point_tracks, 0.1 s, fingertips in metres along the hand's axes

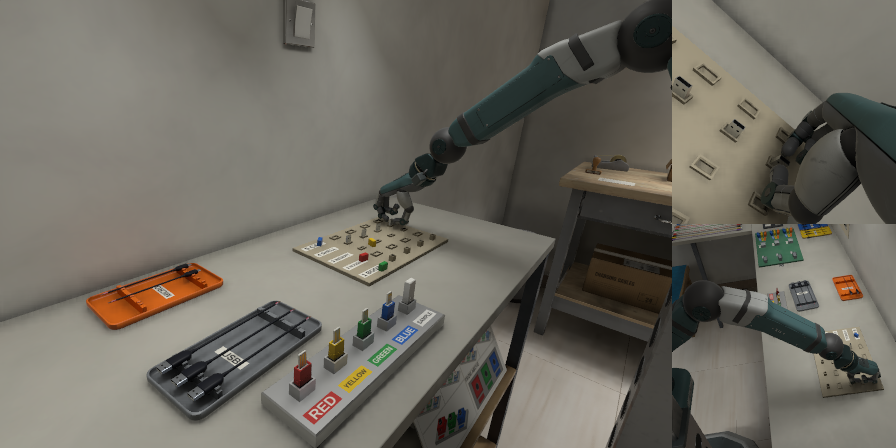R 137 0 932, -5 94 35, -70 -28 66, 6, tips 17 32 106, 18 62 108, 7 44 74. Base. Camera 328, 5 -94 -35
0: (395.2, 175.5, 0.891)
1: (394.5, 224.6, 0.924)
2: (386.2, 221.7, 0.941)
3 thumb: (0.017, 0.032, 0.106)
4 index: (0.018, 0.062, 0.108)
5 middle: (0.007, 0.044, 0.074)
base: (0.000, 0.000, 0.000)

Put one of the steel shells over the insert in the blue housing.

0: (395.1, 175.4, 0.891)
1: (393.6, 224.2, 0.926)
2: (387.0, 222.0, 0.939)
3 thumb: (0.017, 0.036, 0.106)
4 index: (0.018, 0.058, 0.107)
